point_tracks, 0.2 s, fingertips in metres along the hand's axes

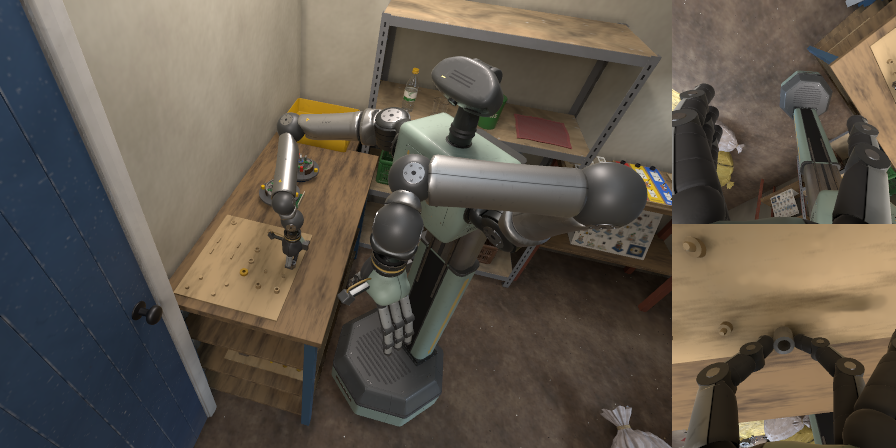R -160 144 1415, -7 68 73, 28 -69 66, 18, tips 0 -19 145, 23 102 130, 0 17 146, -23 103 129. L 75 171 732, -8 71 70, -52 -63 58, 126, tips 0 76 145, 23 -74 147, 0 -74 147, -23 -74 147. Base. Camera 1135, 8 -71 -70
0: (291.8, 240.9, 1.327)
1: (290.6, 265.2, 1.403)
2: (294.2, 257.5, 1.428)
3 thumb: (0.000, -0.019, 0.145)
4 index: (0.023, 0.102, 0.130)
5 middle: (0.000, 0.017, 0.146)
6 ring: (-0.023, 0.103, 0.129)
10: (384.2, 272.9, 0.648)
11: (353.4, 284.0, 0.775)
12: (396.8, 341.6, 0.689)
13 thumb: (0.000, 0.076, 0.145)
14 index: (0.023, -0.074, 0.147)
15 middle: (0.000, -0.074, 0.147)
16 ring: (-0.023, -0.074, 0.147)
base: (0.000, 0.000, 0.000)

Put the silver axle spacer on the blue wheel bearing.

0: (291.8, 240.9, 1.327)
1: (291.4, 263.5, 1.408)
2: (293.4, 259.2, 1.422)
3 thumb: (0.000, -0.013, 0.143)
4 index: (0.023, 0.097, 0.134)
5 middle: (0.000, 0.007, 0.143)
6 ring: (-0.023, 0.100, 0.132)
10: (384.2, 272.8, 0.648)
11: (353.4, 284.0, 0.775)
12: (396.9, 341.6, 0.689)
